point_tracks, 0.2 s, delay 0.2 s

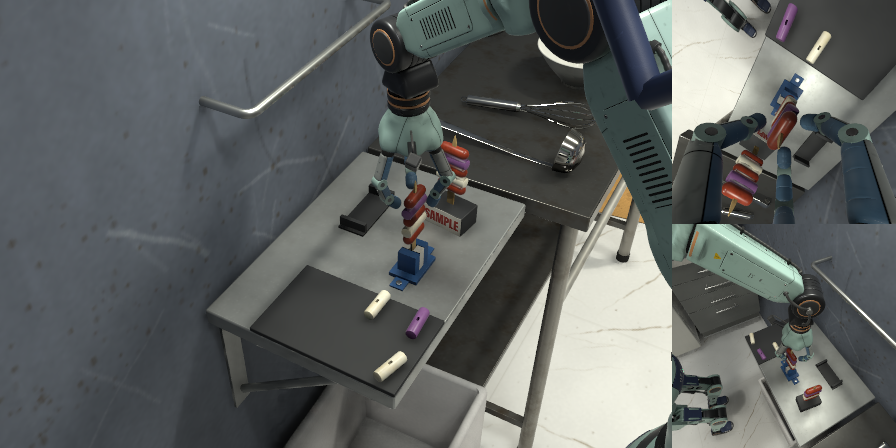R 116 -48 1210, 9 78 61, -85 -26 46, 45, tips 0 -32 147, 26 15 146, -26 15 146. Base. Camera 1718, -4 -76 -65
0: (408.8, 123.4, 1.136)
1: (431.0, 196.7, 1.195)
2: (392.9, 186.5, 1.225)
3: (0.000, -0.032, 0.147)
4: (0.026, 0.015, 0.146)
5: (-0.026, 0.015, 0.146)
base: (0.000, 0.000, 0.000)

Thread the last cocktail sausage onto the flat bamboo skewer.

0: (409.5, 113.4, 1.125)
1: (433.0, 188.3, 1.183)
2: (391.8, 177.4, 1.214)
3: (0.000, -0.035, 0.146)
4: (0.030, 0.017, 0.147)
5: (-0.030, 0.017, 0.146)
